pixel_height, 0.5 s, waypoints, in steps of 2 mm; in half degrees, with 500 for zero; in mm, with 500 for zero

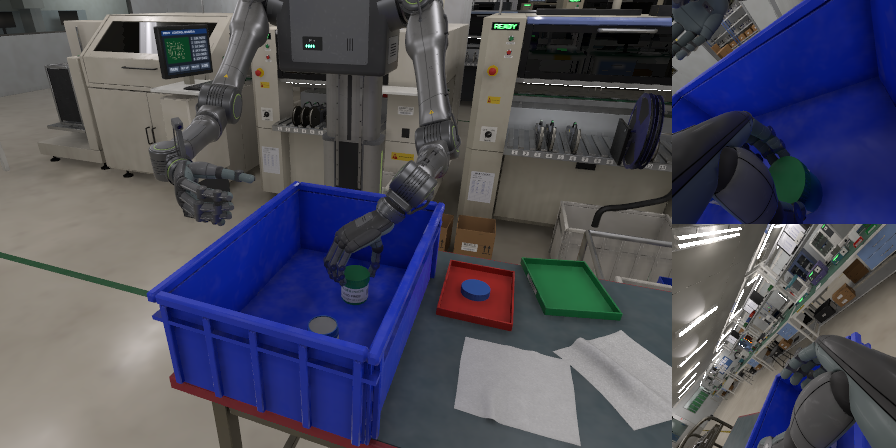R -193 318 785, 97 6 -23, -24 4 -97, 81, tips 18 6 148, 25 105 149, 5 105 149, -15 105 145, -32 105 130. L 43 548 846, 0 100 0, 99 0 10, 57, tips 18 -18 148, 25 -92 149, 5 -93 149, -15 -87 145, -32 -90 130. Camera 1402, 0 45 89, 100 0 0

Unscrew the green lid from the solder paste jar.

R235187542500500500499t500499500i500500500m500500500r500500500l500503499 L346253454500500501485t503459489i499524495m501515496r500503500l500503500
